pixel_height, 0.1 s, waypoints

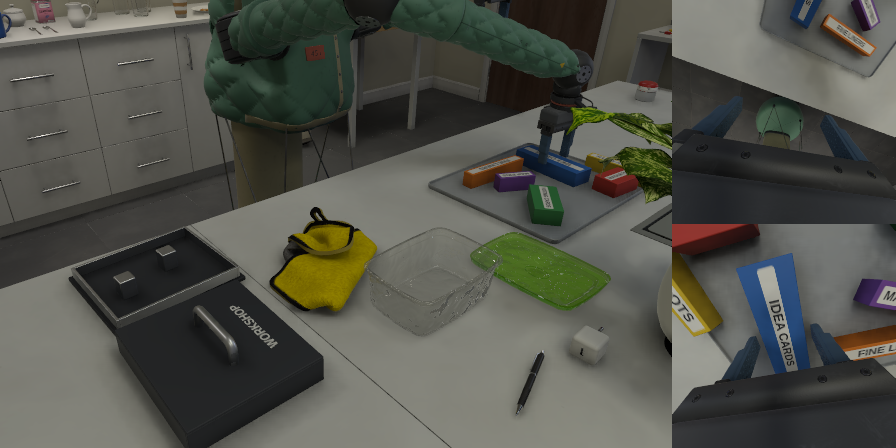R 536 524 1262, 0 100 0, -84 0 -55, 72. L 385 267 1445, 0 100 0, -68 0 -73, 110. Base. Camera 573, 0 50 87, 100 0 0

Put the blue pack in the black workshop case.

R552156043500501500500 L488030306500500500500 B500500500
